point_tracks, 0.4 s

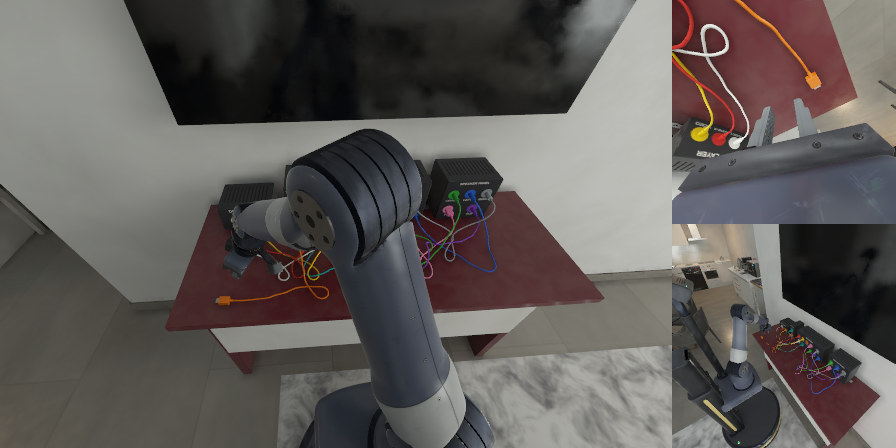R -245 113 699, -38 54 75, -33 68 -66, 31. Base. Head -6 46. Camera 676, 0 -70 -72
0: (246.5, 244.3, 0.610)
1: (245.6, 259.4, 0.716)
2: (234.7, 274.8, 0.683)
base: (0.000, 0.000, 0.000)
head: (-0.099, 0.798)

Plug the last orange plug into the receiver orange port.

0: (225.9, 261.5, 0.613)
1: (224.8, 277.7, 0.713)
2: (217.5, 295.1, 0.678)
